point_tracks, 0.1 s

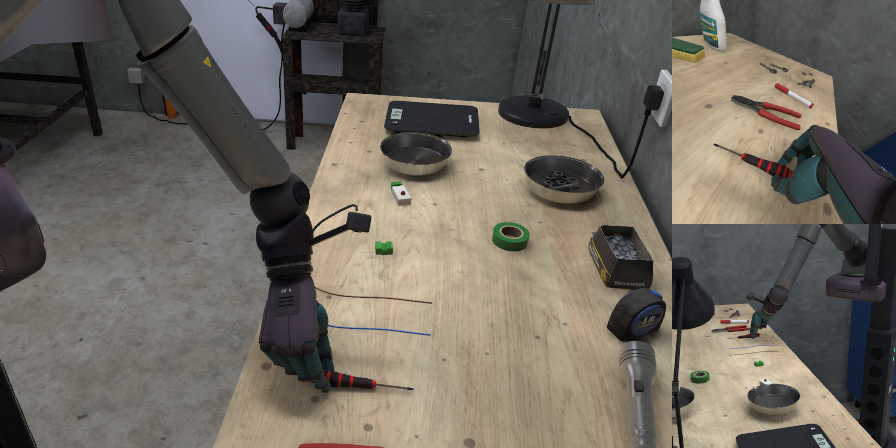R -15 197 801, 30 82 49, -16 55 -82, 5, tips 16 33 125, 16 61 126, 7 45 63, -10 43 56, -22 42 51. Camera 1526, 1 -83 -56
0: (292.9, 304.8, 0.742)
1: (325.5, 366.9, 0.812)
2: (322.1, 381.5, 0.791)
3: (0.016, 0.033, 0.125)
4: (0.016, 0.061, 0.126)
5: (0.007, 0.045, 0.063)
6: (-0.010, 0.043, 0.056)
7: (-0.022, 0.042, 0.051)

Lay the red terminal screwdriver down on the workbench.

0: (292.8, 304.9, 0.742)
1: (324.8, 368.5, 0.810)
2: (322.1, 380.1, 0.793)
3: (0.016, 0.044, 0.122)
4: (0.017, 0.049, 0.123)
7: (-0.022, 0.042, 0.052)
